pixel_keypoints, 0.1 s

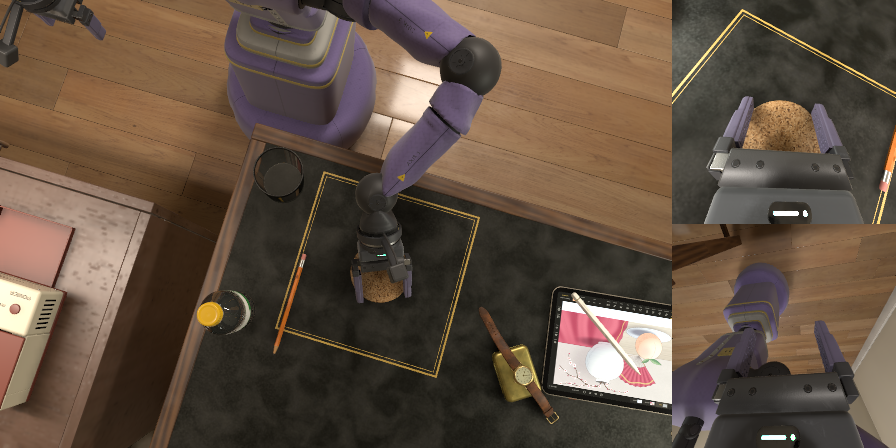R -387 -295 834, 0 12 99, -96 -29 4, 68. L 78 112 936, 10 88 46, -99 12 -2, 68. Camera 961, 0 -13 -99

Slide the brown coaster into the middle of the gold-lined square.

R195139500266213500211189500 L542504500520604501572594501
